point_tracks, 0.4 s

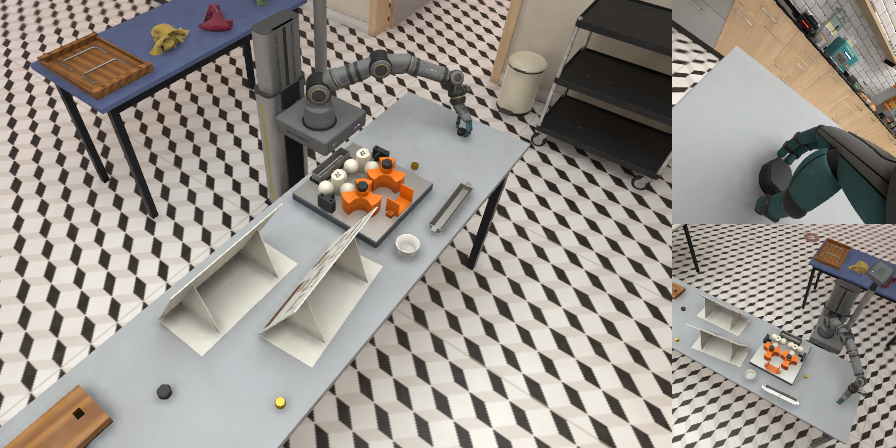R 528 -393 2101, -1 66 75, 41 68 -60, 49, tips 13 8 105, 20 70 105, 5 70 105. Base. Camera 1334, 1 -66 -75
0: (467.0, 105.2, 2.011)
1: (456.5, 124.5, 2.121)
2: (465.8, 134.0, 2.080)
3: (0.013, 0.008, 0.105)
4: (0.020, 0.070, 0.105)
5: (0.005, 0.070, 0.105)
base: (0.000, 0.000, 0.000)

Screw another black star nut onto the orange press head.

0: (466.9, 106.0, 2.013)
1: (457.3, 126.1, 2.120)
2: (465.0, 133.9, 2.086)
3: (0.013, 0.016, 0.105)
4: (0.020, 0.062, 0.105)
5: (0.005, 0.061, 0.105)
